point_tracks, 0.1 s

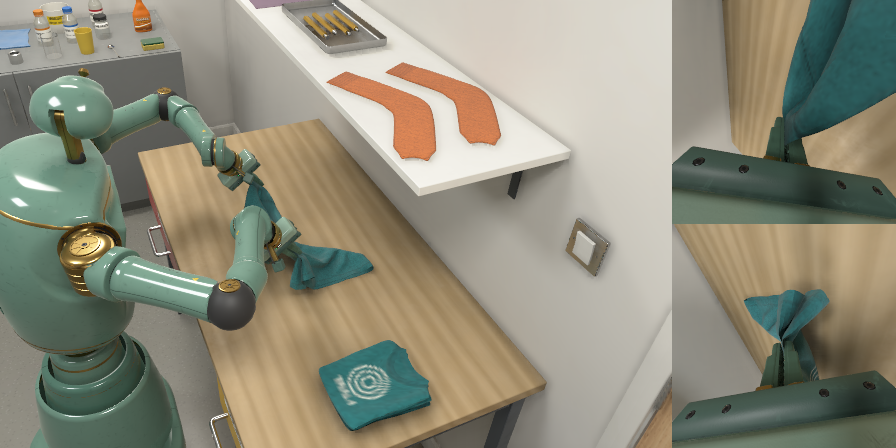R -104 71 1528, 43 32 85, -74 66 12, 4. L -228 -118 1753, 45 34 82, -74 66 13, 3. Base. Camera 1142, 3 -78 -62
0: (269.8, 236.5, 1.427)
1: (297.6, 247.7, 1.527)
2: (290.9, 253.8, 1.530)
10: (232.7, 165.3, 1.655)
11: (254.2, 185.3, 1.755)
12: (259.8, 180.1, 1.752)
base: (0.000, 0.000, 0.000)

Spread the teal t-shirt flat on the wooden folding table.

0: (259.4, 247.9, 1.431)
1: (285.9, 260.5, 1.532)
2: (279.7, 265.7, 1.534)
10: (224.5, 175.1, 1.663)
11: (244.7, 195.1, 1.764)
12: (249.8, 190.7, 1.763)
